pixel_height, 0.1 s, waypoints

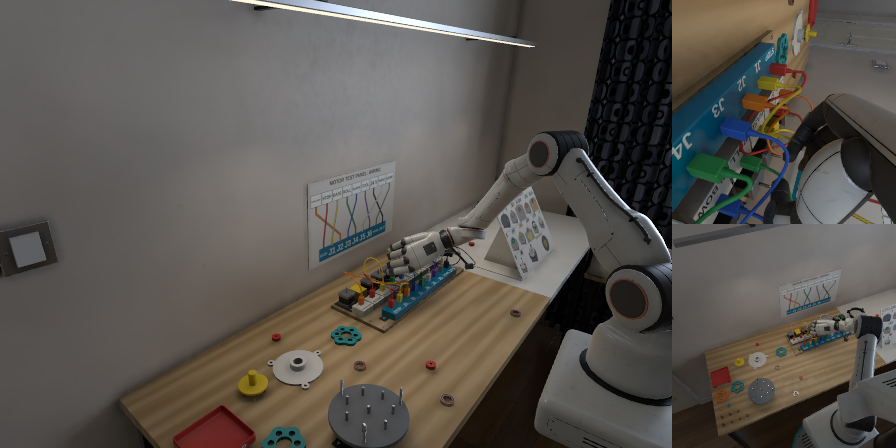R 195 622 1247, -63 55 55, -66 0 -75, 12, tips 24 43 155, 25 91 156, 9 62 105, -14 57 94, -31 55 85. Base. Camera 717, 0 35 94, 100 -1 0

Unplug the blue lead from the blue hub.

R390269088500500500499t500500499i500500500m500500500r500499500l501501500 B500501500
